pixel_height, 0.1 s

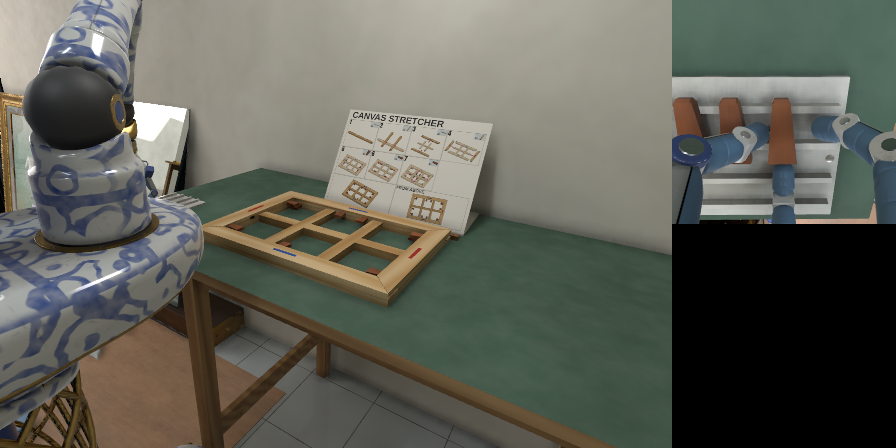R -511 379 975, 2 100 -2, -88 1 -47, 36, tips 0 -21 147, 28 16 147, -22 12 147. Base. Camera 404, 1 38 92, 100 -3 0

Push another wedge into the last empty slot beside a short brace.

R134209024500500500487t500504500i493496502m507496501 B500500500
